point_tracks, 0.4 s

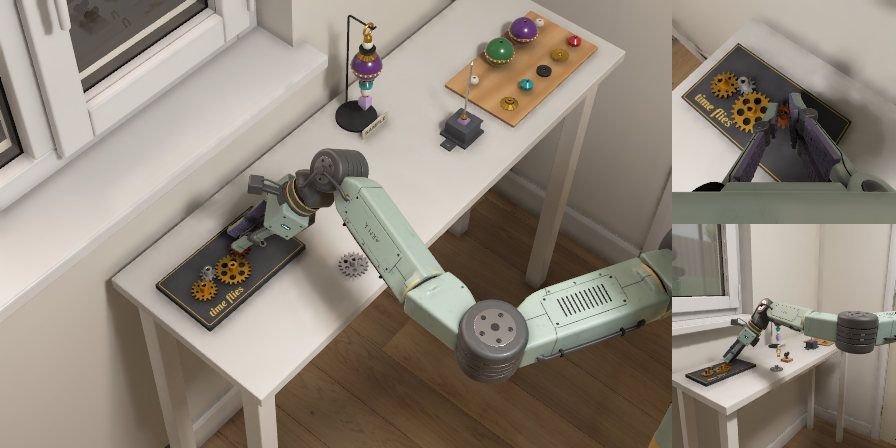R -156 24 1879, -66 43 62, 7 -78 62, 13. Camera 1541, 1 -62 -79
0: (287.0, 205.6, 1.805)
1: (240.7, 244.9, 1.868)
2: (243.0, 229.5, 1.889)

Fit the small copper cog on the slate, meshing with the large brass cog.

0: (287.1, 205.4, 1.805)
1: (240.3, 248.1, 1.864)
2: (243.7, 225.7, 1.894)
